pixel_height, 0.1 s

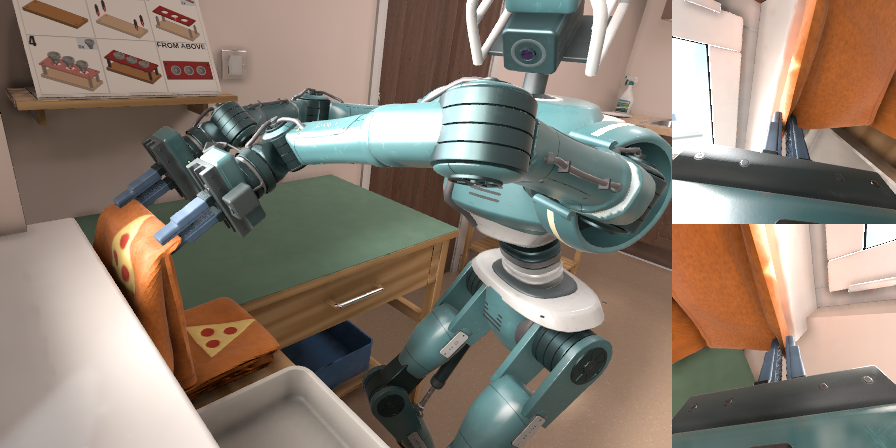R -295 249 610, -65 50 -58, -37 -87 -33, 7. L -192 247 495, -65 48 -59, 36 88 32, 7. Base. Camera 516, 3 39 92, 100 -7 0

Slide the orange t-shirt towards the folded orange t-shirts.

R120206264497500504497 L163242265498500503499 B500500500
